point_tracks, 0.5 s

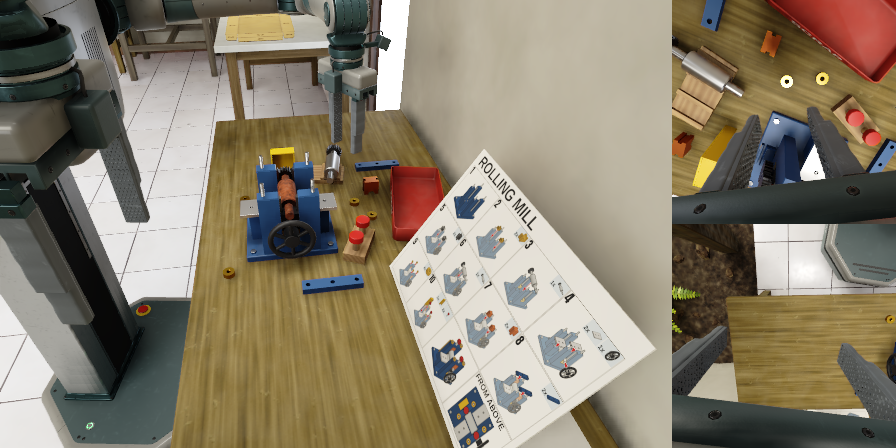R -219 29 425, 0 78 62, 2 -62 78, 128. L 23 -179 958, 1 79 62, 63 47 -61, 54. Base. Camera 1424, 0 -79 -62
0: (59.3, 141.5, 0.350)
1: (70.2, 313.7, 0.367)
2: (135.9, 208.0, 0.483)
10: (345.6, 86.5, 0.884)
11: (356.7, 146.8, 0.935)
12: (334.6, 134.7, 0.980)
base: (0.000, 0.000, 0.000)

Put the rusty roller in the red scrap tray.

0: (59.2, 141.6, 0.350)
1: (70.2, 313.7, 0.367)
2: (135.9, 207.9, 0.483)
10: (291.4, 84.9, 0.783)
11: (314.4, 145.7, 0.856)
12: (276.6, 145.2, 0.858)
